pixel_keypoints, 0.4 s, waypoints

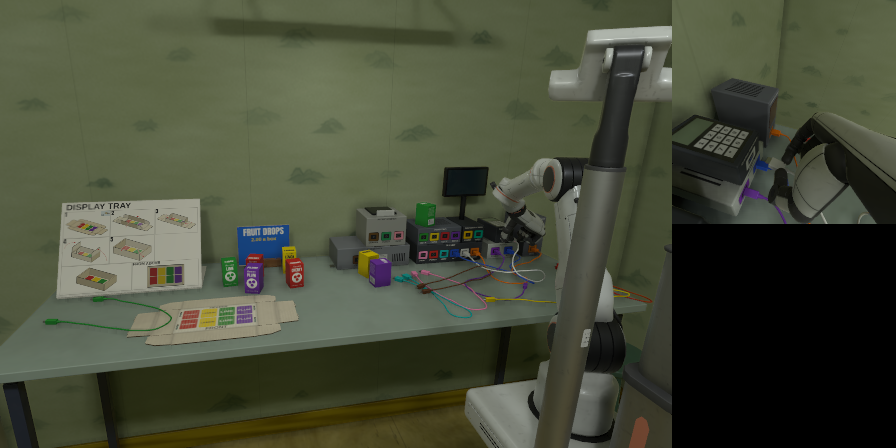R 678 71 1551, -9 75 66, 99 -2 15, 3, tips 28 49 154, 26 82 157, 9 64 88, -15 61 79, -31 59 72. Base. Camera 1391, 1 -96 -27

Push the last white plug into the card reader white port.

R688490501674526502677525500t500511494i502490495m500500500r500501498l500500500 B500500500
